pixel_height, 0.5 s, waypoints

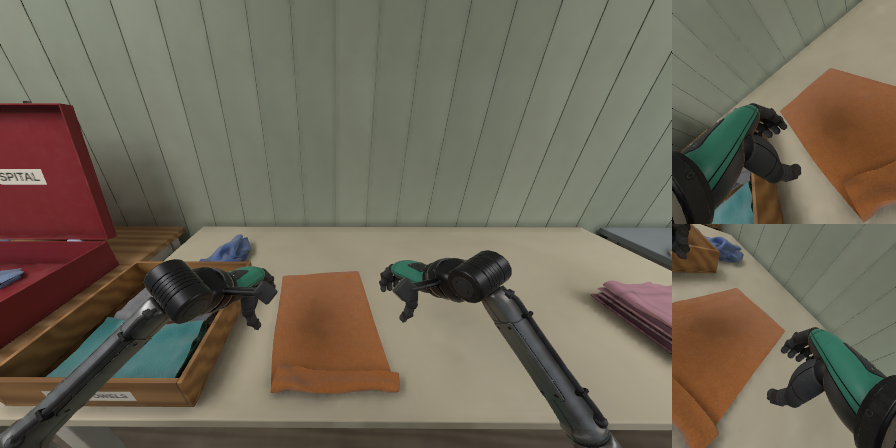R 129 375 366, -12 98 15, -30 -18 94, 62, tips 15 8 125, 21 85 125, 4 85 125, -13 86 122, -28 88 109. L -156 375 349, 9 98 17, -9 17 -98, 62, tips 15 -9 125, 21 -85 125, 4 -85 125, -12 -86 121, -28 -88 109. Base. Head 0 18. Camera 500, 0 45 89, 100 0 0

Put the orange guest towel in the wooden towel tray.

R393296126500501501499t500500500i500500500m500500500r500500500 L260302126500499500501t500500500i500500500m500500500r500500500l500500500 B500500500 E500501
